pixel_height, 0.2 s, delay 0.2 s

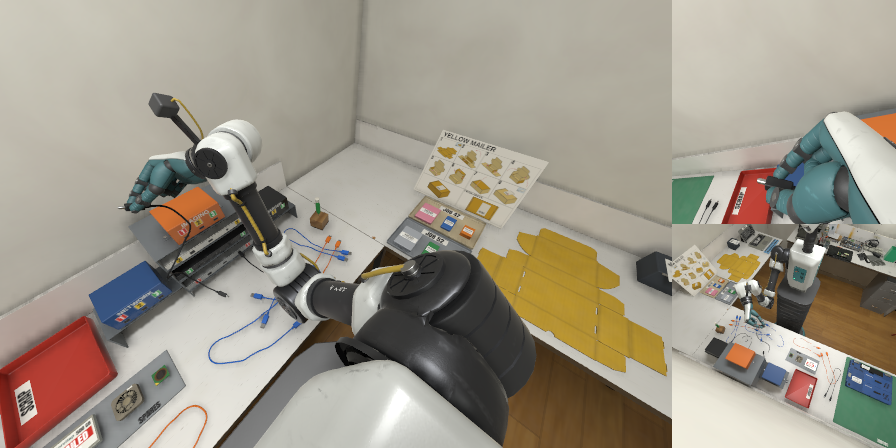R -368 281 304, -61 46 -64, -70 7 71, 0, tips 15 36 125, 16 58 126, 6 45 62, -10 44 56, -22 42 51. Base. Head -50 48. Camera 748, 0 75 67, 100 0 0

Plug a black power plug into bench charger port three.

R184203417503527492499t502513497i502488496m500500500r500500500l500500500 E501500
